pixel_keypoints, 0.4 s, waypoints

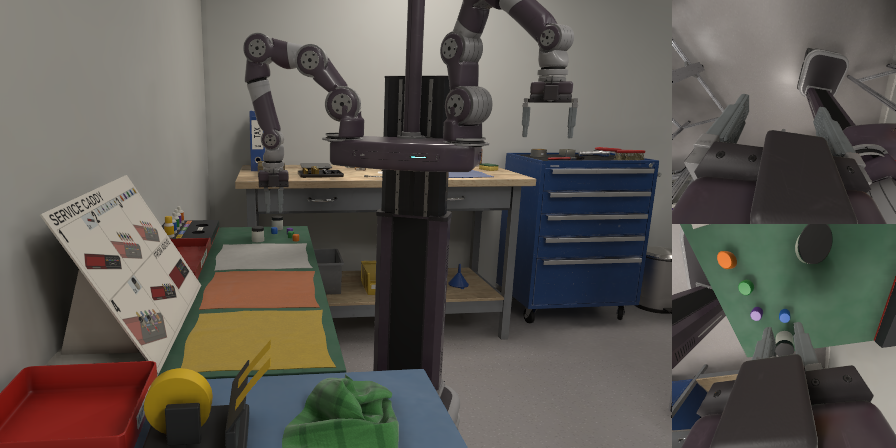R -201 -50 1760, 0 97 22, -99 2 -12, 29. L 527 -227 1349, 0 97 22, -93 -8 35, 94. Base. Camera 431, 1 -97 -22

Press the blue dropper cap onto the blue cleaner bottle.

R437432503445486503430487503 L713289500685362500733363500 B500500500
